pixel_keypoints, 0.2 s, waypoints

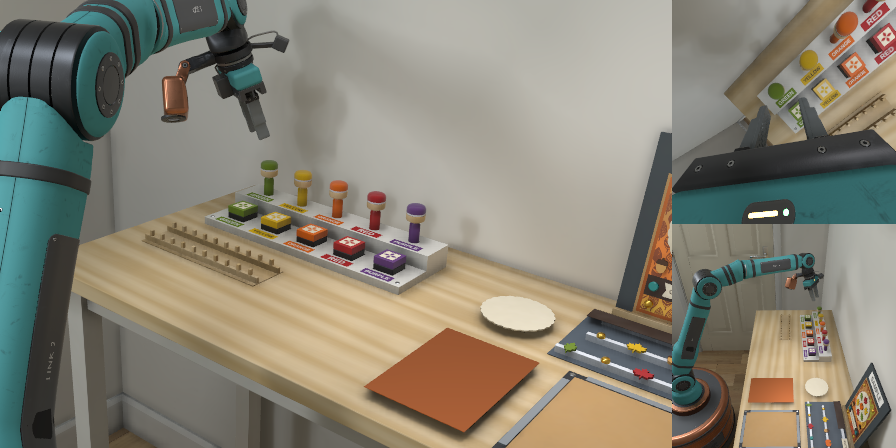R -139 -171 1506, 26 84 47, 39 36 -85, 41. Base. Camera 1380, 5 -93 -37

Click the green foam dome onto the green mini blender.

R393242484409332485420346484 B500500500
